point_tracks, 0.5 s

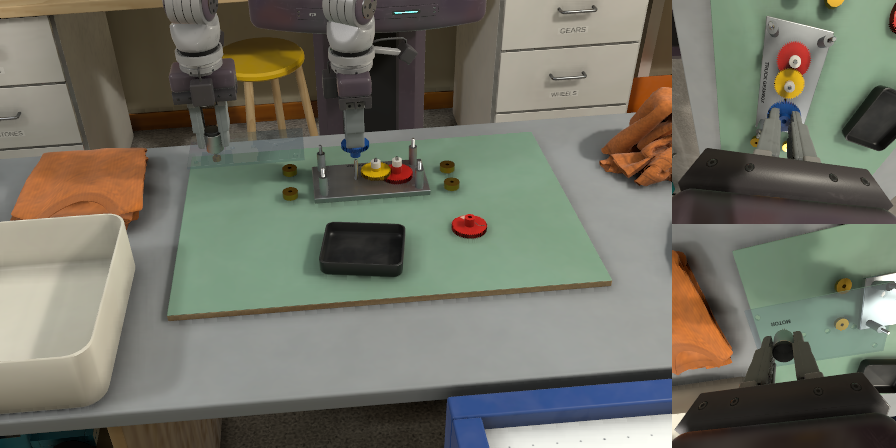R -195 -138 1234, 5 80 60, 100 -8 2, 27. L 30 -142 1252, 5 80 60, 7 59 -80, 15. Base. Camera 1493, -5 -80 -59
0: (200.7, 66.5, 1.162)
1: (197.7, 137.3, 1.233)
2: (227.0, 134.9, 1.234)
10: (351.0, 66.7, 1.180)
11: (354.5, 140.7, 1.238)
12: (352.5, 129.9, 1.266)
base: (0.000, 0.000, 0.000)

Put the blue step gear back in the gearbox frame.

0: (200.6, 66.1, 1.162)
1: (200.3, 136.6, 1.233)
2: (224.4, 134.7, 1.234)
10: (351.3, 69.4, 1.181)
11: (354.7, 142.6, 1.240)
12: (353.0, 133.3, 1.264)
